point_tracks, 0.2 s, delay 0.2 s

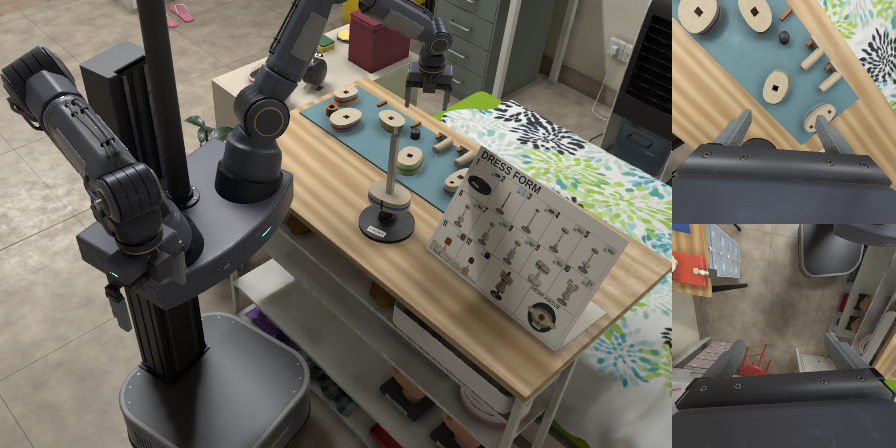R -292 119 1165, -3 73 68, 56 -55 62, 110. L 240 -320 1947, -1 60 80, 99 10 -6, 88. Base. Camera 1320, 3 -73 -68
0: (140.2, 244.4, 1.083)
1: (121.5, 323.9, 1.125)
2: (180.1, 273.7, 1.205)
10: (430.3, 67.8, 1.851)
11: (445.5, 104.5, 1.943)
12: (404.8, 100.9, 1.950)
base: (0.000, 0.000, 0.000)

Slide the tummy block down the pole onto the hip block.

0: (140.2, 244.2, 1.084)
1: (121.5, 323.8, 1.125)
2: (180.1, 273.6, 1.205)
10: (417.6, 96.2, 1.959)
11: (432.7, 135.8, 2.032)
12: (395.3, 127.4, 2.058)
